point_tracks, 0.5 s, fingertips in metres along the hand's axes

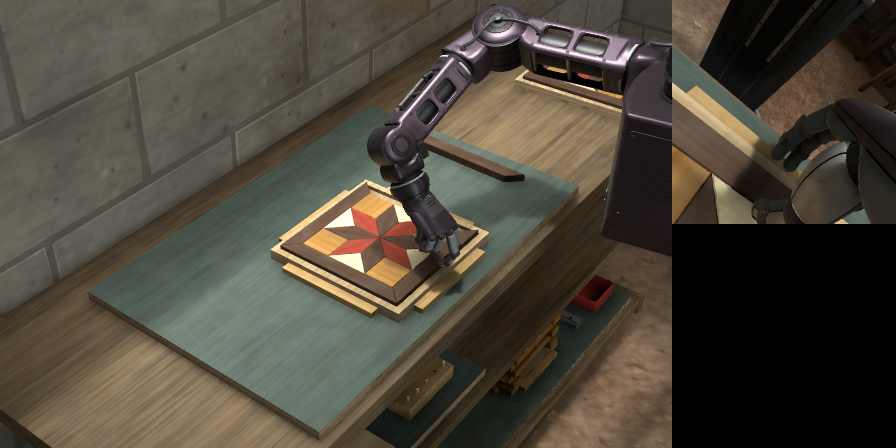R 163 47 1674, -5 77 64, 77 43 -47, 32, tips 13 17 104, 20 62 105, 5 62 105, -9 36 47, -19 35 43. Base. Camera 1924, -1 -80 -60
0: (441.3, 194.4, 1.598)
1: (420.2, 244.3, 1.686)
2: (445.8, 258.3, 1.662)
3 thumb: (0.013, 0.017, 0.104)
4 index: (0.020, 0.062, 0.105)
5 middle: (0.005, 0.062, 0.105)
6 ring: (-0.009, 0.036, 0.047)
7 little: (-0.019, 0.035, 0.043)
base: (0.000, 0.000, 0.000)

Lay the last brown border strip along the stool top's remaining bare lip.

0: (436.1, 187.4, 1.598)
1: (419.6, 241.0, 1.684)
2: (446.0, 253.2, 1.656)
5 middle: (0.005, 0.063, 0.105)
6 ring: (-0.009, 0.034, 0.054)
7 little: (-0.018, 0.033, 0.049)
